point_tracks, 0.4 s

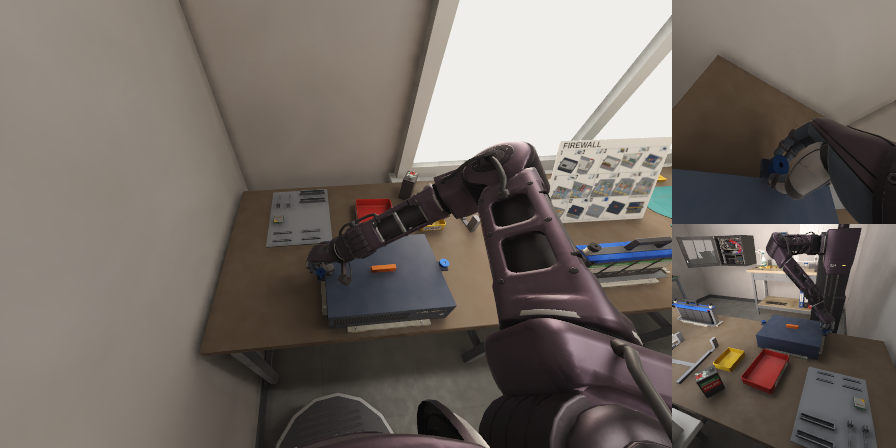R -41 132 638, 0 66 75, -92 -29 25, 19, tips 12 24 104, 20 55 105, 5 55 105, -8 35 47, -18 35 43. Base. Head -12 48. Camera 667, 0 -67 -74
0: (317.7, 245.1, 0.548)
1: (326.4, 273.3, 0.633)
2: (313.6, 268.6, 0.643)
3: (0.012, 0.024, 0.104)
4: (0.020, 0.055, 0.105)
5: (0.005, 0.055, 0.105)
6: (-0.008, 0.035, 0.047)
7: (-0.018, 0.035, 0.043)
base: (0.000, 0.000, 0.000)
head: (-0.211, 0.837)

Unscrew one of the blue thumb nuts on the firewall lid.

0: (317.6, 245.1, 0.549)
1: (324.4, 277.6, 0.625)
2: (315.7, 265.0, 0.651)
3: (0.012, 0.021, 0.104)
4: (0.021, 0.060, 0.105)
5: (0.005, 0.059, 0.105)
6: (-0.007, 0.034, 0.047)
7: (-0.018, 0.034, 0.043)
